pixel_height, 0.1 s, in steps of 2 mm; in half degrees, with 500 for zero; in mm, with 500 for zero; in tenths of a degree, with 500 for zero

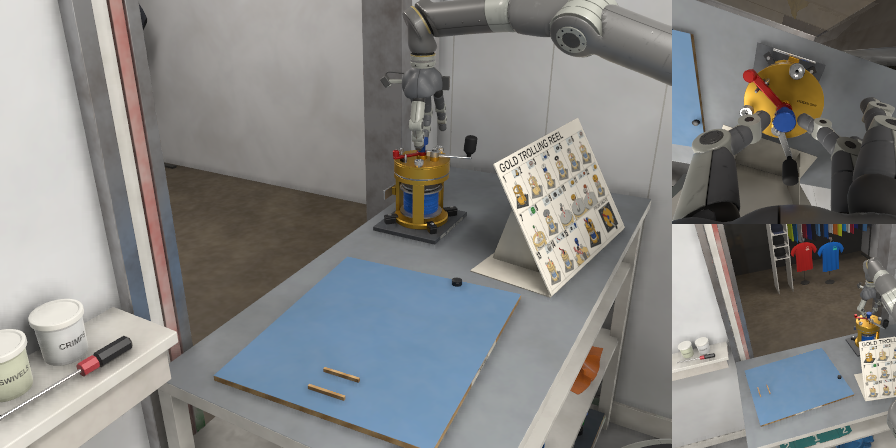R 194 484 1568, 0 100 0, 34 0 94, 36, tips 0 -31 176, 30 105 171, 0 29 178, -30 107 170. Base. Camera 1522, -2 41 91, 100 4 0

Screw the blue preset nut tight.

R421136519500500500501t500500500i500517488m500500500r500515489 B500500500
